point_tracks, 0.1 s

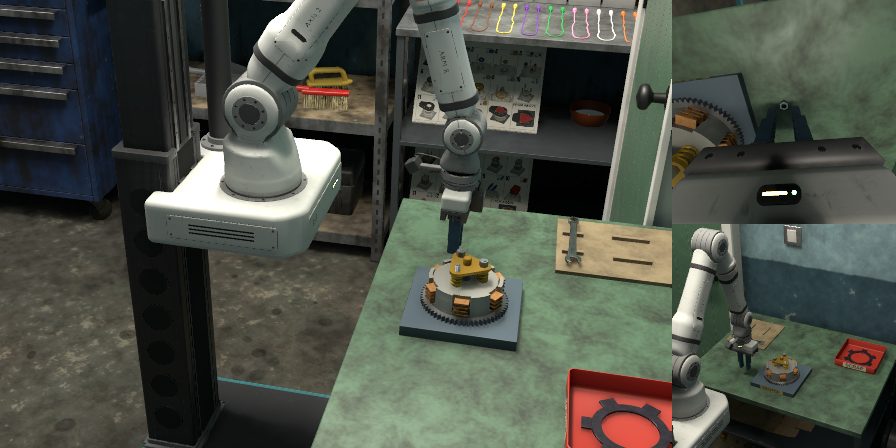R 218 35 1670, -1 87 49, 27 -47 84, 22. Base. Camera 890, 1 -87 -49
0: (458.9, 183.5, 1.612)
1: (451.9, 247.6, 1.652)
2: (455.5, 236.4, 1.688)
base: (0.000, 0.000, 0.000)

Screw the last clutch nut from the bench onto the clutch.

0: (458.3, 186.9, 1.616)
1: (451.2, 250.7, 1.656)
2: (454.9, 239.5, 1.692)
